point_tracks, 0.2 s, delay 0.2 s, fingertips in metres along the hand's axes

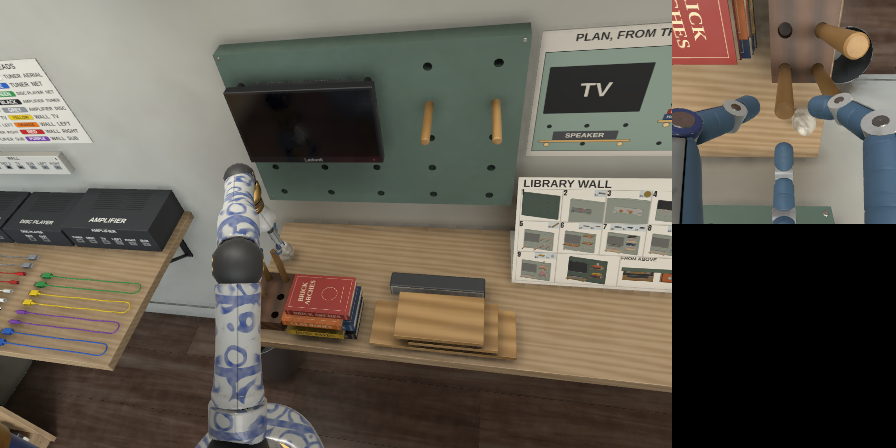R -180 59 1327, 19 66 73, -73 -40 55, 46, tips 0 -31 146, 27 15 146, -27 16 146. Base. Camera 1186, -18 -66 -73
0: (255.8, 215.1, 1.240)
1: (277.3, 249.6, 1.309)
2: (261.5, 239.4, 1.346)
3 thumb: (0.000, -0.031, 0.146)
4 index: (0.027, 0.015, 0.146)
5 middle: (-0.027, 0.016, 0.146)
base: (0.000, 0.000, 0.000)

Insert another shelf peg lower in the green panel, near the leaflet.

0: (258.5, 221.0, 1.260)
1: (278.6, 254.1, 1.331)
2: (264.8, 245.1, 1.363)
3 thumb: (0.000, -0.027, 0.146)
4 index: (0.024, 0.013, 0.146)
5 middle: (-0.023, 0.014, 0.146)
